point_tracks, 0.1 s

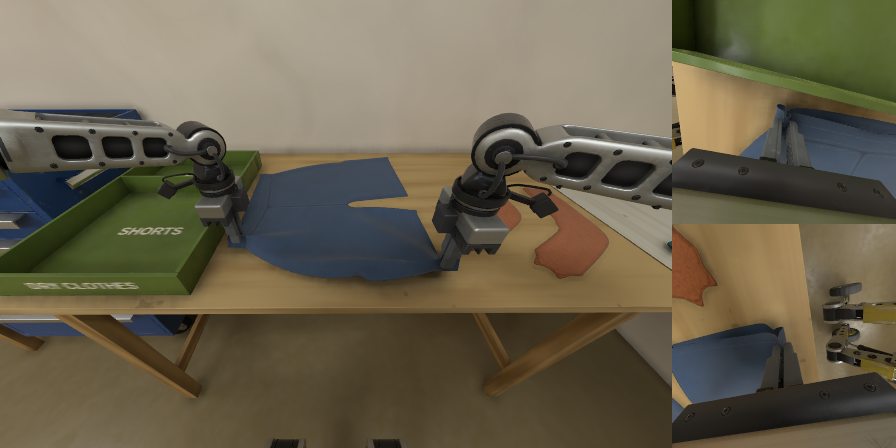R 200 64 405, 0 76 64, 1 64 -76, 3. L -224 25 507, 0 76 65, -1 -65 76, 8. Base. Head 0 40. Camera 1182, 0 -76 -65
0: (472.0, 203.9, 0.328)
1: (443.3, 253.6, 0.414)
2: (448.2, 263.1, 0.396)
10: (218.1, 188.5, 0.429)
11: (238.1, 229.9, 0.518)
12: (234.1, 238.5, 0.496)
base: (0.000, 0.000, 0.000)
head: (0.000, 0.702)

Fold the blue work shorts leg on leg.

0: (482.1, 197.5, 0.306)
1: (449.7, 251.3, 0.392)
2: (455.3, 261.5, 0.375)
10: (213.8, 192.2, 0.414)
11: (234.9, 234.8, 0.501)
12: (231.1, 242.8, 0.482)
